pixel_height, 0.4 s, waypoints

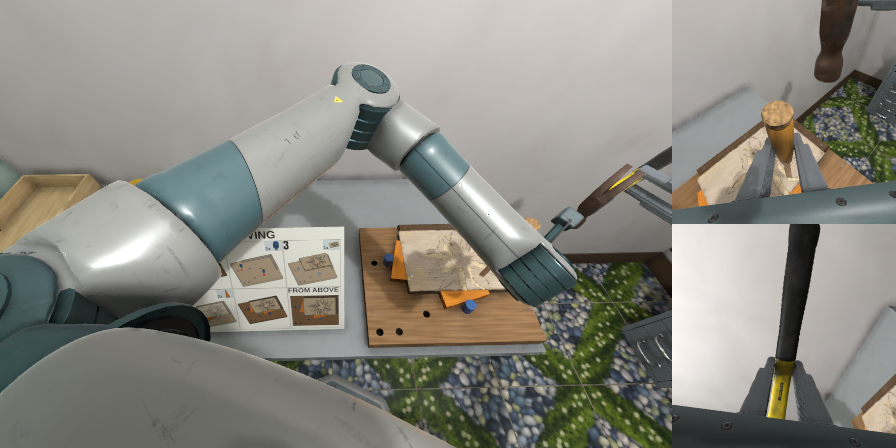R 566 367 373, -49 0 87, 0 100 0, 27. L 380 505 319, 45 66 59, 81 -2 -59, 26. Base. Camera 766, 0 80 59, 100 0 0

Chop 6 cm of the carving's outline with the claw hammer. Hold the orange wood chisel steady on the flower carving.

R635178398500500502473 L510243259500500500474 B553477615
